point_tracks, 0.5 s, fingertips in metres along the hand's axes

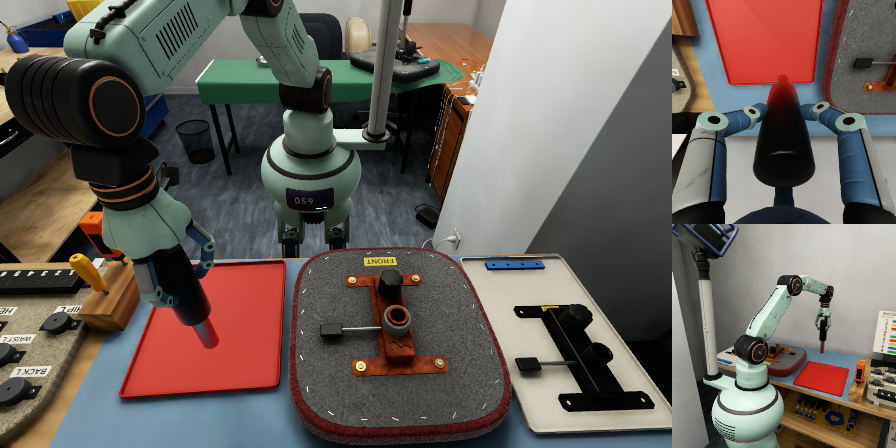R -225 77 453, 0 74 68, 89 31 -34, 41, tips 0 -28 146, 23 14 146, -26 15 146. Base. Camera 679, 1 -73 -68
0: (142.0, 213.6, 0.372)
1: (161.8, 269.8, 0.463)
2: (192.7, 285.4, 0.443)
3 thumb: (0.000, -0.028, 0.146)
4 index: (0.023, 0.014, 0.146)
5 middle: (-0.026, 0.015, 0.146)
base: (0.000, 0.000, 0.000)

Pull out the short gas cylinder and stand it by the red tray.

0: (33.5, 234.3, 0.369)
1: (77.1, 288.5, 0.458)
2: (97.7, 301.2, 0.442)
3 thumb: (0.000, -0.003, 0.133)
4 index: (-0.007, -0.004, 0.127)
5 middle: (0.006, -0.006, 0.127)
